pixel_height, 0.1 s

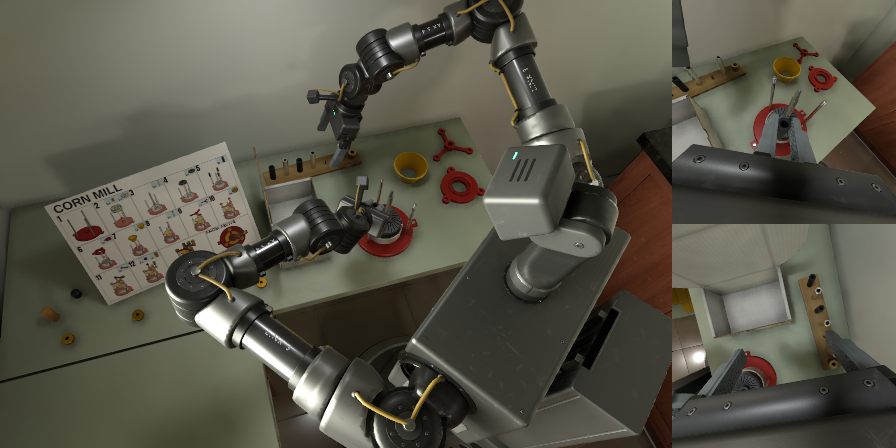R 2 895 745, -33 94 -9, -26 0 96, 110. L 114 920 577, 37 64 67, 87 0 -49, 17. Base. Camera 1128, 2 87 50, 100 -2 0

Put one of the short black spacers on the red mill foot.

R327143233 L372211183500500500491 B500500500
